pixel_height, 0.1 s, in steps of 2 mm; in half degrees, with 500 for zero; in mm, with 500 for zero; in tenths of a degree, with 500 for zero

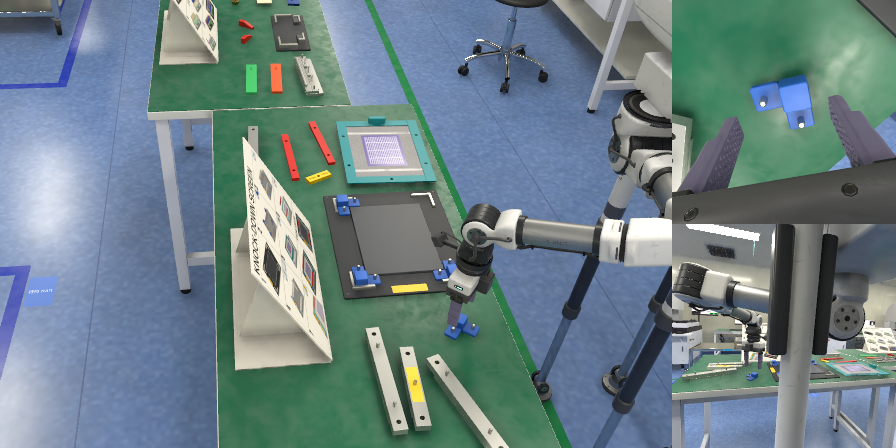R 307 1040 957, 0 100 0, 54 0 84, 72. Base. Camera 1905, 3 65 76, 100 -5 0

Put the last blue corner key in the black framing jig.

R460308431500500500500 B500500500
